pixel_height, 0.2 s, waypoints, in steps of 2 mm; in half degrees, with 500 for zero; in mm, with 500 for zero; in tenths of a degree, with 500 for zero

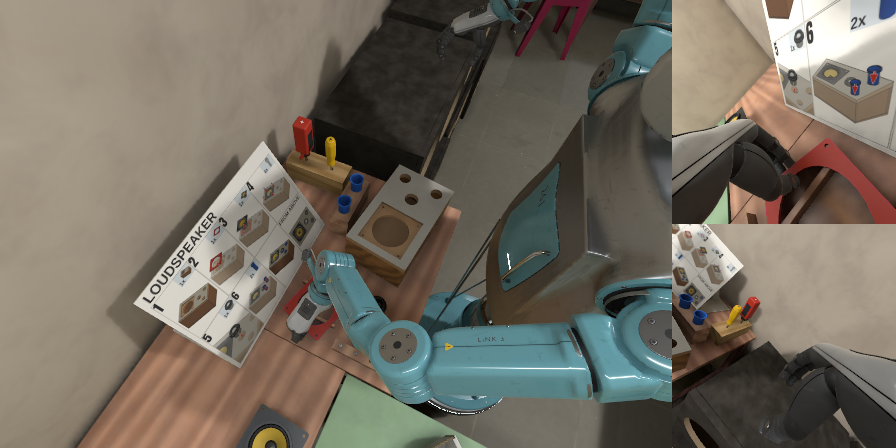R 315 597 840, 0 100 0, -95 0 30, 57, tips 15 11 124, 21 82 125, 4 83 125. L -76 910 235, -1 100 0, 61 1 79, 8, tips 15 -34 124, 21 -57 125, 4 -59 125. Base. Camera 1734, 0 87 50, 100 0 0

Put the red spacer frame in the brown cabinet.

R456057569500500500501t499500500i500500500m500500500 L303324413500500500492t502487496i500509496m500504498
